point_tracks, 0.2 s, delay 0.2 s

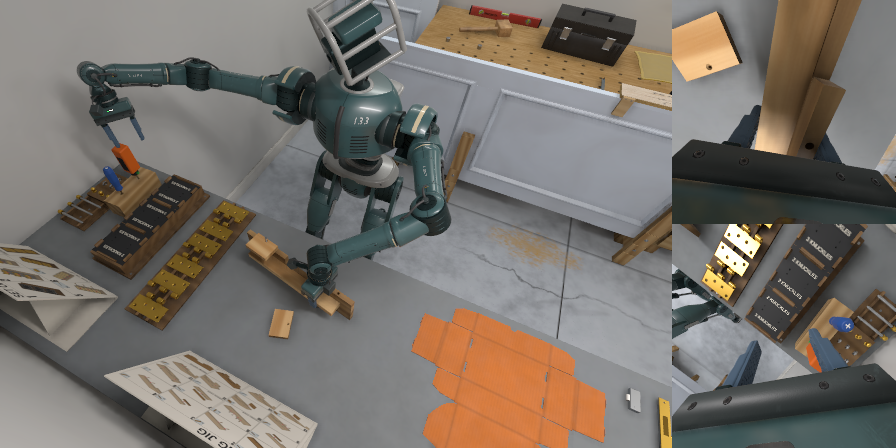R -668 -272 1162, 15 75 64, -91 36 -21, 66. L -48 218 1094, -2 60 80, 60 -63 49, 58. Base. Camera 1067, 2 -60 -80
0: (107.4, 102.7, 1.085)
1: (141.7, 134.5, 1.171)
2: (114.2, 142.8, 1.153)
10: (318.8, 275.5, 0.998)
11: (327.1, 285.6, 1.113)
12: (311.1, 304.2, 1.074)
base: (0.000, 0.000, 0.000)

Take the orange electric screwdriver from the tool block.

0: (97.1, 93.2, 1.102)
1: (123.6, 130.9, 1.177)
2: (99.7, 127.5, 1.187)
10: (318.7, 275.5, 0.998)
11: (323.2, 290.2, 1.103)
12: (315.4, 299.3, 1.085)
